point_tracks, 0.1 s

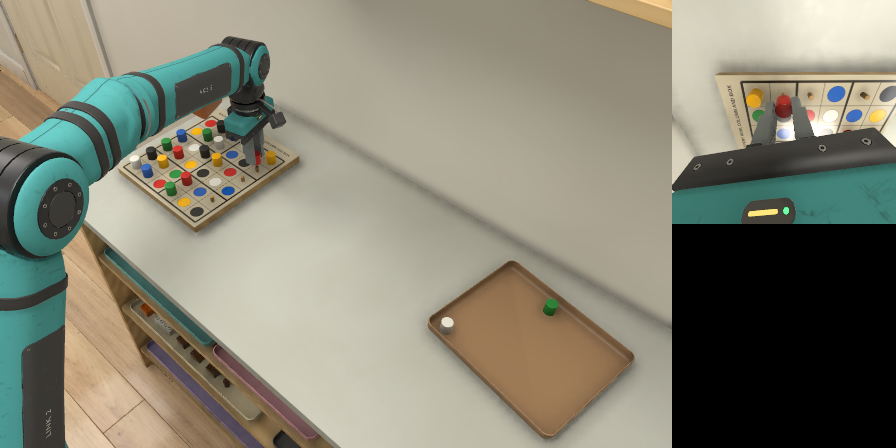R -174 -148 1262, 0 69 73, -49 63 -60, 21. Camera 886, 0 -69 -73
0: (247.9, 107.2, 1.175)
1: (259.2, 148.5, 1.274)
2: (248.3, 159.2, 1.250)

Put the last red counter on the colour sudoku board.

0: (248.1, 109.2, 1.179)
1: (258.3, 151.3, 1.275)
2: (249.7, 159.8, 1.256)
